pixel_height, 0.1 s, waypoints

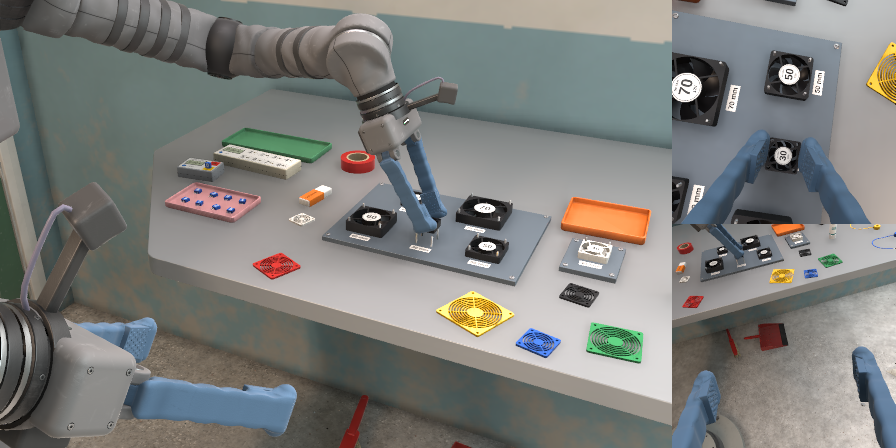R -100 345 424, 48 58 65, 81 -1 -59, 124. L 127 487 944, 39 90 -19, -44 0 -90, 28. Camera 537, -1 47 88, 100 1 0

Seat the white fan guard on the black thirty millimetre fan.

R202372192 L428215048500500500490
